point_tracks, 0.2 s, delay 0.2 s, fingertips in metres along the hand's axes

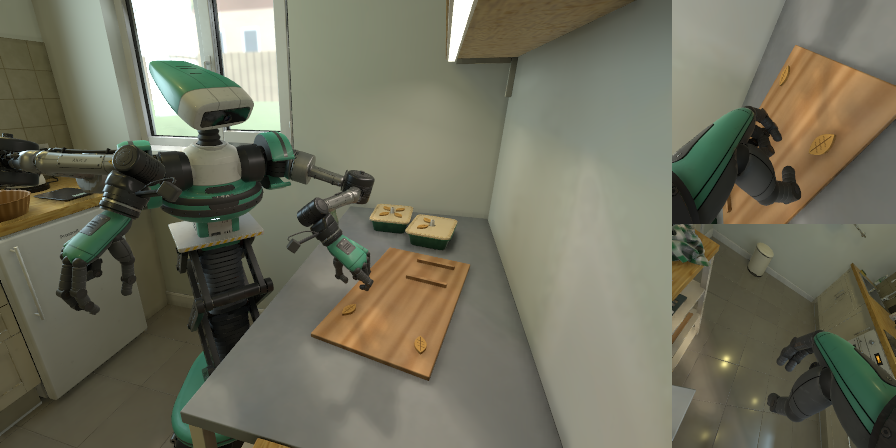R -373 119 556, 0 93 36, -51 31 -80, 40, tips 15 20 124, 24 74 125, 6 74 125, -10 40 66, -22 39 59. L 49 161 880, 18 81 56, -78 -23 58, 23, tips 17 -21 107, 17 -73 108, 6 -43 74, -10 -40 66, -21 -39 60. Base. Camera 540, 0 -93 -36
0: (88.2, 227.3, 0.513)
1: (125.8, 286.9, 0.580)
2: (87.7, 304.5, 0.532)
3 thumb: (0.015, 0.020, 0.124)
4 index: (0.024, 0.074, 0.125)
5 middle: (0.006, 0.074, 0.125)
6 ring: (-0.010, 0.040, 0.066)
7 little: (-0.022, 0.039, 0.059)
10: (346.5, 249.8, 0.813)
11: (347.1, 282.4, 0.893)
12: (360.5, 288.0, 0.868)
13 thumb: (0.017, -0.021, 0.107)
14 index: (0.017, -0.073, 0.108)
15 middle: (0.006, -0.043, 0.074)
16 ring: (-0.010, -0.040, 0.066)
17 little: (-0.021, -0.039, 0.060)
base: (0.000, 0.000, 0.000)

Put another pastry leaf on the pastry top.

0: (88.3, 227.1, 0.513)
1: (125.9, 286.7, 0.580)
2: (87.8, 304.3, 0.533)
3 thumb: (0.015, 0.019, 0.124)
7 little: (-0.021, 0.039, 0.059)
10: (341.0, 258.4, 0.803)
11: (343.1, 290.5, 0.882)
12: (356.1, 296.7, 0.856)
13 thumb: (0.017, -0.020, 0.107)
